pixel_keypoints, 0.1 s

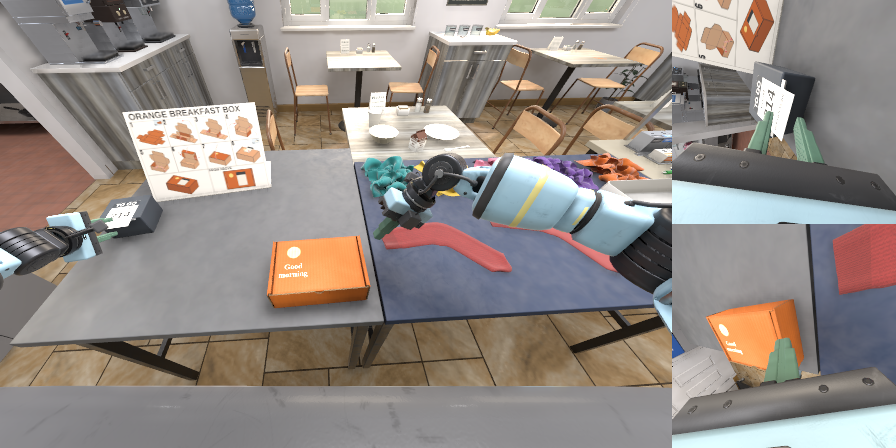R 109 25 568, -50 61 61, 86 27 43, 0. L -641 10 634, -18 -20 96, 12 97 22, 30. Base. Head 0 48. Camera 568, 0 -67 -74

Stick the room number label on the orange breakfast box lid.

R575465500 L239519531280515525275490525 B500500500 E501500
